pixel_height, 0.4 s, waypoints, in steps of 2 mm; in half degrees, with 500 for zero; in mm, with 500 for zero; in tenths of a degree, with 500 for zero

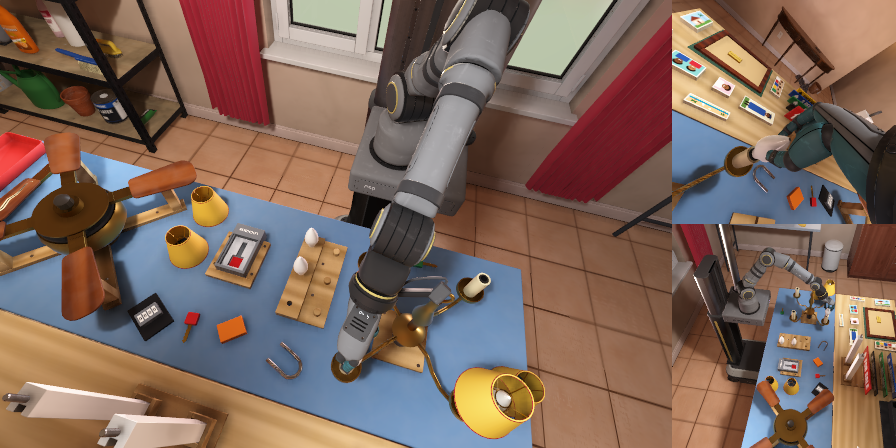R 57 501 98, 2 100 0, -53 1 -85, 11, tips 14 23 104, 13 58 105, 6 37 56. Base. Camera 1511, 5 83 55, 100 -6 0

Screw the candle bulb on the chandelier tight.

R352350505501606502489t498512497i501485496m500501498 B500501500
